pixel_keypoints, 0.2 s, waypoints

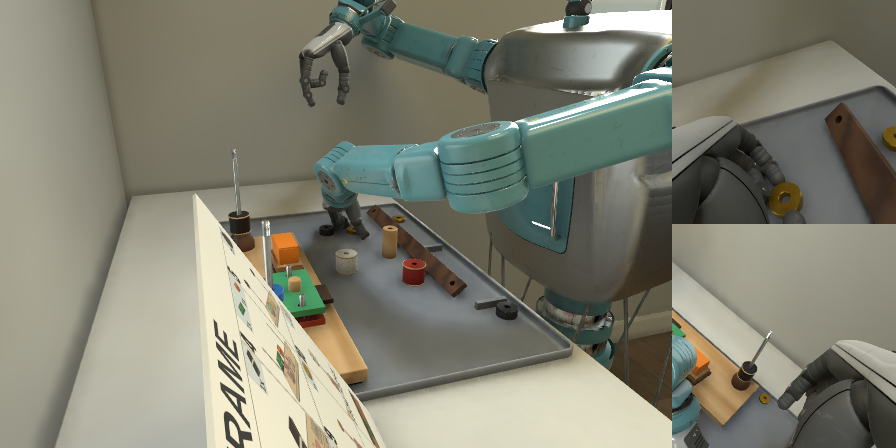R -19 -234 907, 9 98 19, -91 16 -39, 27, tips 15 17 124, 15 76 125, 6 43 74. L 37 19 989, 36 77 52, 51 31 -80, 16, tips 17 -24 106, 17 -66 108, 6 -44 75. Base. Camera 384, -1 -93 -37

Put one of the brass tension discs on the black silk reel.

R483210500t500500500i500499500m500500500 L496442501521517503513510498t499498500i500503500m500500500 B500500500
